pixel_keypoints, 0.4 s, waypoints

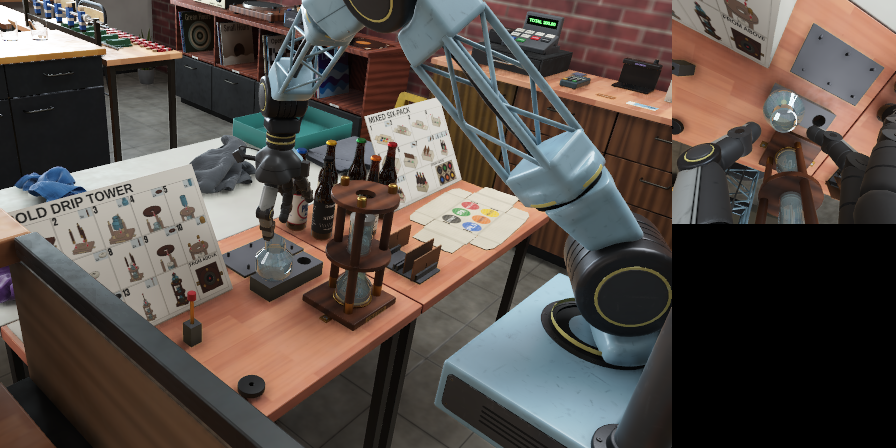R -130 -6 1271, -9 88 46, 30 -42 86, 62, tips 0 -44 176, 30 125 157, 0 42 178, -30 125 157. Base. Camera 772, 10 -88 -46

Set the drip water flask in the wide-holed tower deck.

R443438511432524509447499513t500501500i500500500m500499500r500500500 B500500500
